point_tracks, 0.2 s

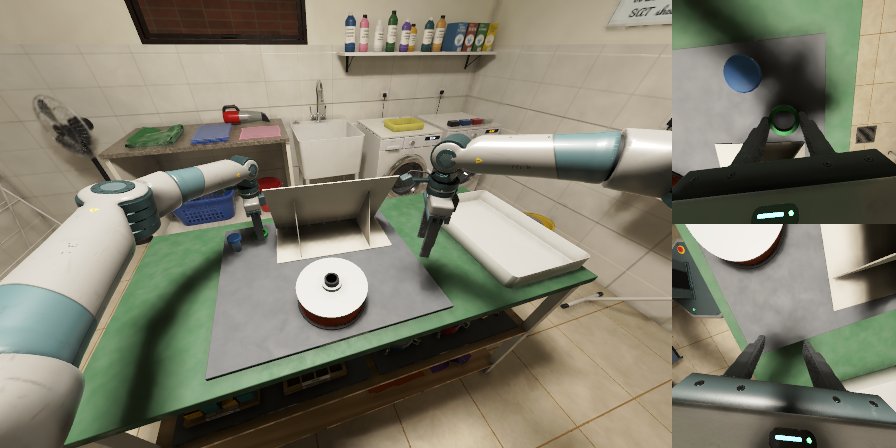R 248 54 646, 0 79 61, 21 -60 77, 70. L -289 31 867, 0 79 61, -33 -58 75, 55. Base. Camera 599, 0 -79 -62
0: (433.7, 206.6, 0.572)
1: (423.9, 253.0, 0.611)
2: (421.2, 231.9, 0.681)
10: (252.2, 204.7, 0.793)
11: (258.5, 225.4, 0.895)
12: (260.0, 237.3, 0.839)
base: (0.000, 0.000, 0.000)

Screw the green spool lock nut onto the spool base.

0: (433.8, 206.6, 0.571)
1: (424.1, 253.1, 0.610)
2: (421.4, 231.9, 0.680)
10: (246.1, 197.5, 0.744)
11: (253.2, 221.0, 0.842)
12: (255.0, 231.5, 0.794)
